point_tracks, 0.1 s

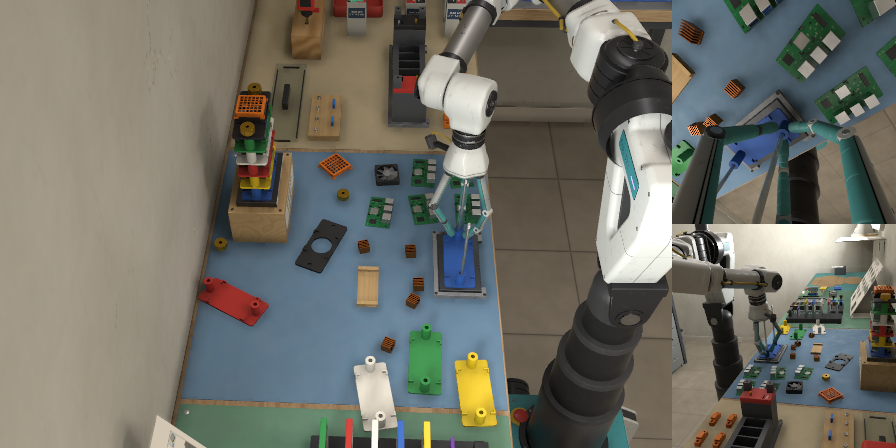R 242 11 1620, 1 79 61, 95 -20 23, 17, tips 0 -15 199, 12 7 199, -13 7 199. Base. Camera 1283, -2 -65 -76
0: (463.5, 178.1, 1.546)
1: (450.0, 230.3, 1.616)
2: (467.1, 226.7, 1.624)
3: (0.000, -0.015, 0.199)
4: (0.012, 0.007, 0.199)
5: (-0.013, 0.007, 0.199)
base: (0.000, 0.000, 0.000)

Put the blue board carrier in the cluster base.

0: (463.5, 178.1, 1.546)
1: (448.0, 230.7, 1.615)
2: (469.1, 226.2, 1.625)
3: (0.000, -0.020, 0.199)
4: (0.017, 0.010, 0.199)
5: (-0.017, 0.010, 0.199)
